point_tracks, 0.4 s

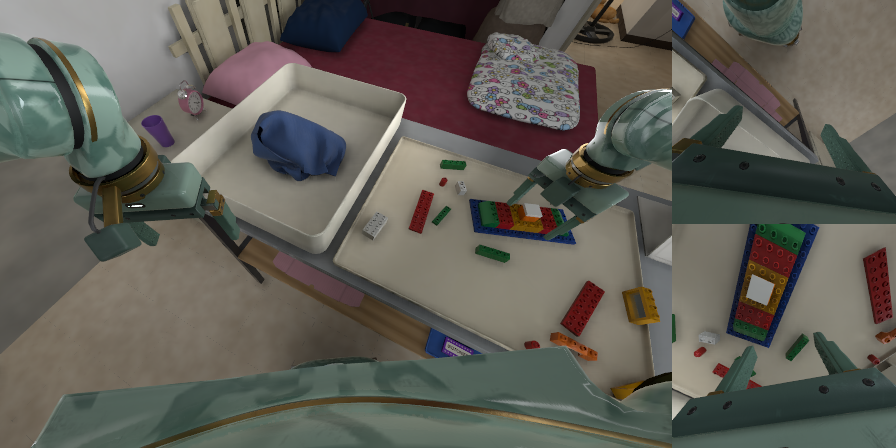R 389 -16 479, 0 52 86, 46 76 -46, 80. L -213 14 360, 0 51 86, -100 7 -4, 110. Base. Camera 512, 0 -51 -86
0: (586.0, 172.8, 0.377)
1: (511.9, 196.9, 0.502)
2: (554.0, 234.8, 0.457)
10: (133.0, 178.6, 0.256)
11: (145.7, 235.9, 0.357)
12: (235.5, 229.5, 0.362)
base: (0.000, 0.000, 0.000)

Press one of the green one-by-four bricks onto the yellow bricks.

0: (554.2, 205.2, 0.388)
1: (483.1, 228.5, 0.504)
2: (535.0, 251.0, 0.477)
10: (133.0, 178.6, 0.256)
11: (145.8, 235.9, 0.357)
12: (235.5, 229.4, 0.362)
